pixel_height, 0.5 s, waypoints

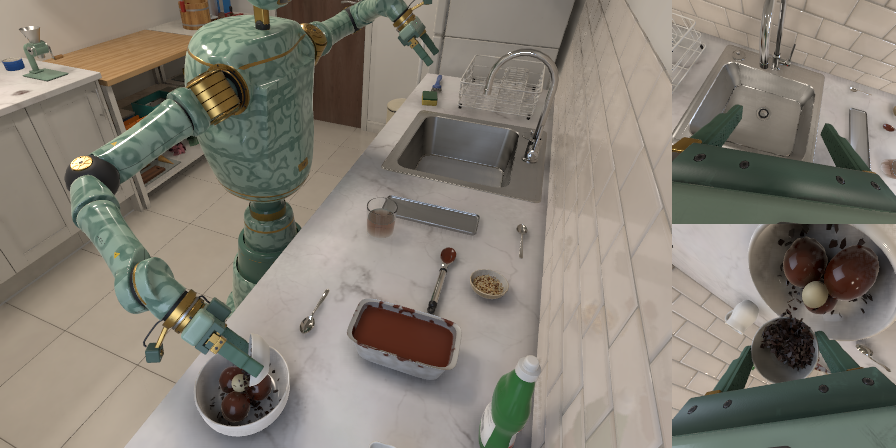R -137 605 402, 77 59 -24, -25 63 74, 84. L 302 387 1347, 67 70 -23, -33 0 -94, 110. Base. Camera 716, 0 62 79, 100 0 0

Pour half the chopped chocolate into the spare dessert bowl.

R253357113500500495496 L430054330500500500500 B500500500
